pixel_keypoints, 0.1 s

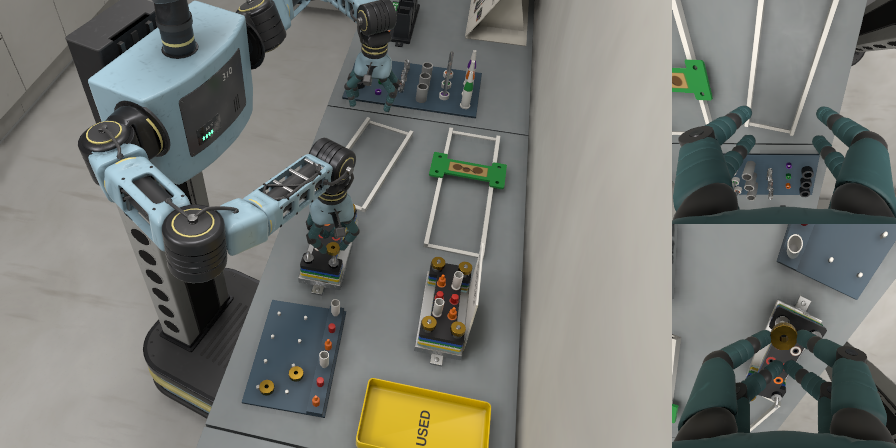R -10 32 1292, -1 66 75, -98 15 -15, 22, tips 19 -19 131, 19 19 131, -19 7 129, -19 -8 129. L 86 -301 1520, -1 66 75, -97 -17 14, 67, tips 19 41 131, 19 -41 131, -19 -41 131, -19 41 131. Base. Camera 1115, 1 -66 -75

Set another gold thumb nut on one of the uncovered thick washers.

R495467509501525508488528509t500505498i500492497m500499500r500501499 L537250500515310500553317499t500500500i500499500r500501500 B500500500
